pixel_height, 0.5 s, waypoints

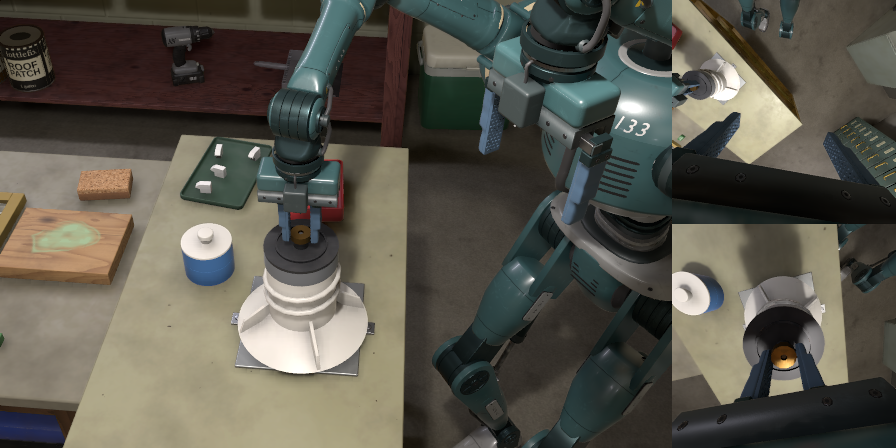R -41 789 825, 1 100 -1, 99 -1 -10, 31. L 193 470 576, 0 100 0, 52 0 -86, 110. Base. Camera 1002, 1 68 73, 100 -1 0

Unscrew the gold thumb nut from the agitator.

R299231213500454500469 L529173532 B500500500
